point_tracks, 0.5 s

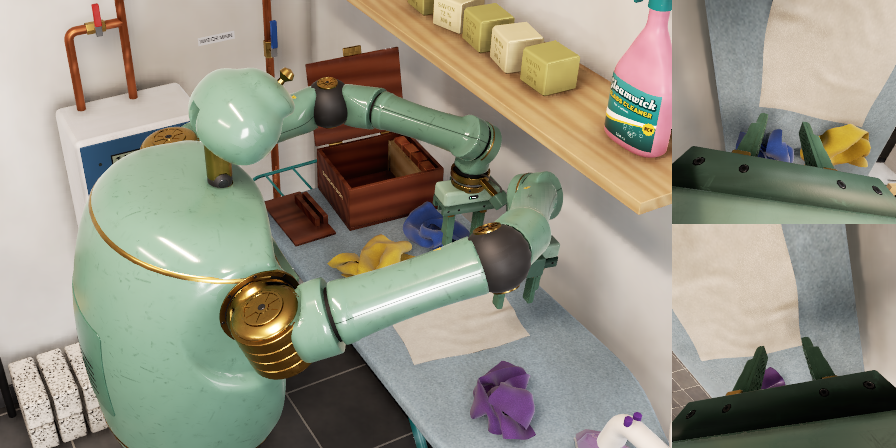R 307 127 1660, -6 82 57, 94 -14 31, 49. L 232 28 1789, -5 83 56, -94 15 -30, 45. Base. Camera 2016, -1 -82 -58
0: (524.6, 240.1, 1.592)
1: (494.9, 299.9, 1.649)
2: (530.0, 293.2, 1.671)
10: (467.6, 182.9, 1.722)
11: (443.7, 240.6, 1.779)
12: (475.2, 235.3, 1.799)
base: (0.000, 0.000, 0.000)

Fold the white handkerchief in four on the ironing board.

0: (530.1, 242.8, 1.597)
1: (501.6, 302.7, 1.653)
2: (534.6, 296.6, 1.673)
10: (483.5, 188.6, 1.726)
11: (458.8, 245.9, 1.782)
12: (490.3, 241.0, 1.802)
